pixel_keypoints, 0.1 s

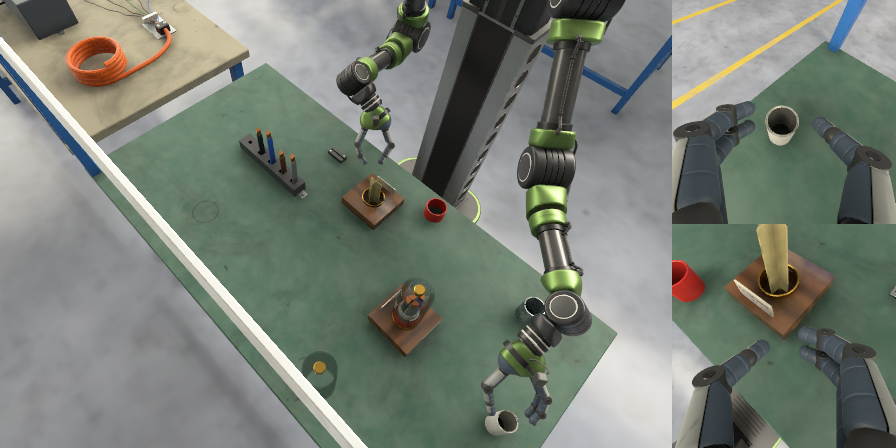R 110 -194 1250, -4 96 29, -100 -4 -2, 31, tips 0 -25 145, 12 24 147, -12 24 146. L 363 387 866, -11 98 16, -99 -12 4, 64, tips 0 41 145, 12 -40 147, -12 -40 146. Base. Camera 1039, 3 -51 -86

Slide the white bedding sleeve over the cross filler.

R538340500543402500528401500i500500500m500500500 L683701506651776506694786505t500500500i500500500m500500500 B500500500
